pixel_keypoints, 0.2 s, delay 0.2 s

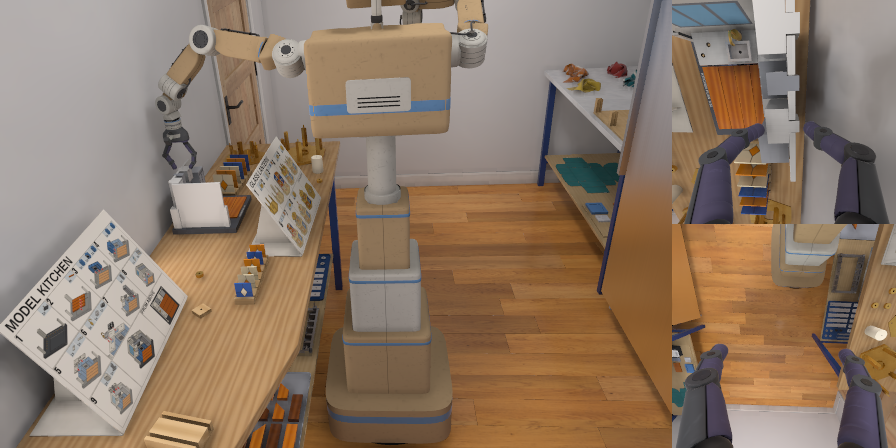R 294 -547 2087, 7 87 48, -99 2 10, 126, tips 0 -74 146, 0 74 147. L -567 -216 2011, 7 87 49, -100 3 9, 45, tips 0 31 146, 0 -31 146. Base. Camera 959, -7 -87 -49

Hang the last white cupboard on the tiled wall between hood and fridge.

R575238500i500500500 L348346476344395478365393477t500507500i500493500 B500500500
